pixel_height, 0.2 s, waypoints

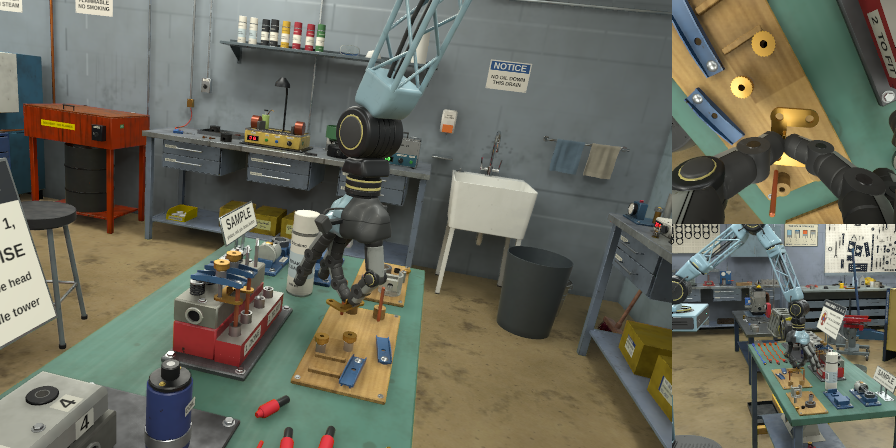R 68 338 791, 2 100 -1, -71 2 70, 0, tips 0 -11 175, 30 100 175, 0 9 177, -30 98 175. Camera 415, 3 27 96, 99 -12 0

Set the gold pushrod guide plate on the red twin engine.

R339281093500533500500t500513494i500500500m500481491r500497501
